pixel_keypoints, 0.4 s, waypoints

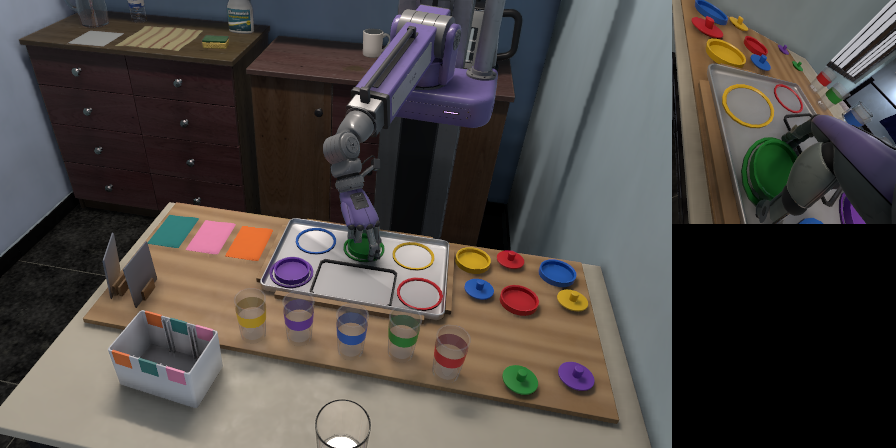R 68 46 1255, -3 80 60, 43 55 -72, 83, tips 15 -3 122, 24 96 121, 6 95 123, -8 28 66, -17 31 57. Base. Camera 1662, 2 -80 -60

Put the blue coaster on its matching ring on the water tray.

R543452483528496487551538480t500495499i500506498m500508500r499502509l499501508 B500500500
